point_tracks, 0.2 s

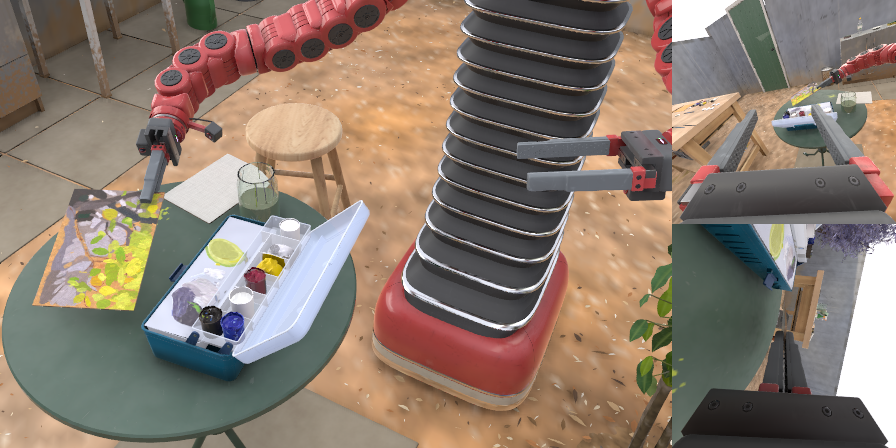R -303 -42 1010, -7 83 -55, -2 -55 -84, 2. L 214 -64 681, -99 3 17, 14 -46 88, 80. Camera 741, 0 -76 -65
0: (163.1, 140.3, 1.076)
1: (148.8, 201.0, 1.020)
2: (145.1, 193.0, 1.001)
10: (650.4, 158.8, 0.660)
11: (526.2, 147.9, 0.725)
12: (539.2, 182.3, 0.637)

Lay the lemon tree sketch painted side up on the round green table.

0: (165.5, 152.8, 1.093)
1: (151.3, 212.8, 1.036)
2: (148.1, 205.9, 1.019)
10: (650.2, 158.9, 0.660)
11: (526.0, 148.0, 0.725)
12: (539.0, 182.3, 0.637)
